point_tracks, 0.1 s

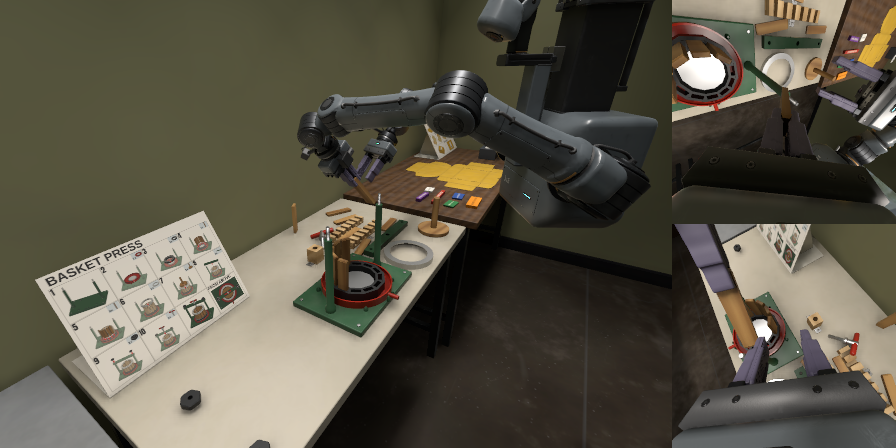R 93 -159 1097, -53 84 -4, -58 -34 74, 46. L 52 -129 984, 53 52 67, 48 -84 27, 11. Base. Camera 664, -2 -90 -44
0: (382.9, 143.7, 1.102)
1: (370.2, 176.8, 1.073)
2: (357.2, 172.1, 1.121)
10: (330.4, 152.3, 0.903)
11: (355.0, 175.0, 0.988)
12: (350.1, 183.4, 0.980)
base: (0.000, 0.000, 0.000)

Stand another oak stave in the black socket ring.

0: (375.8, 148.9, 1.146)
1: (365.2, 182.3, 1.125)
2: (353.0, 177.6, 1.174)
10: (334.7, 157.3, 0.918)
11: (354.7, 184.5, 1.000)
12: (351.8, 189.5, 0.992)
